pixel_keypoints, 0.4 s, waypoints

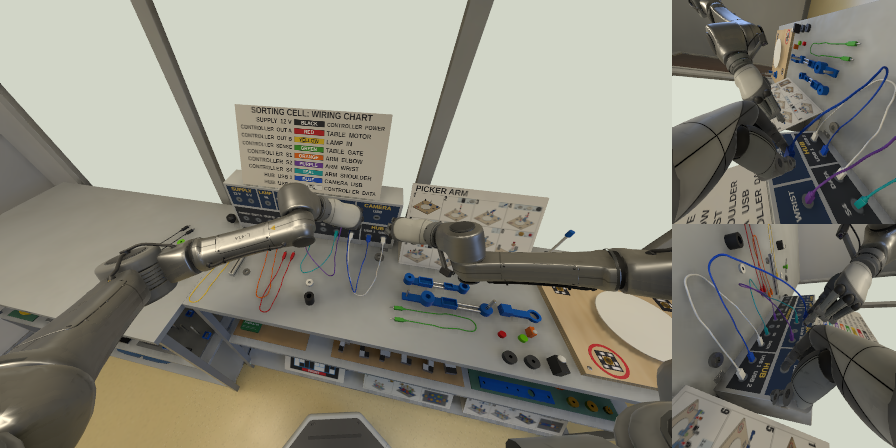R 202 25 716, 12 -4 99, -98 -19 11, 20, tips 14 26 134, 16 76 135, 7 47 80, -11 43 71. L 48 -4 698, 19 6 98, -97 -16 20, 2, tips 16 -38 134, 17 -64 137, 7 -49 67, -11 -46 60. Base. Camera 1500, 0 -72 -70

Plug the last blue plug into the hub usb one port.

R598506395590504414579501413t500500500i500500500m500500500r500500500 L535496534535500527539500530t506475490i505527489m500500500r500500500 B500500500
